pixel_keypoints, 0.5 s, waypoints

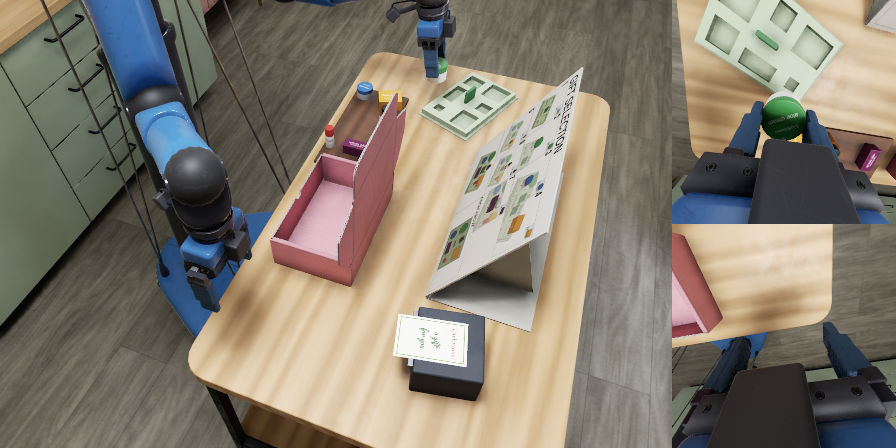R -171 83 862, 2 64 77, -37 72 -58, 94. L 231 -368 1276, 18 68 72, -37 72 -59, 51. Base. Camera 880, -2 -63 -77

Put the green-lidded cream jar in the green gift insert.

R376505500 L656180512653262514658241509 B500500500
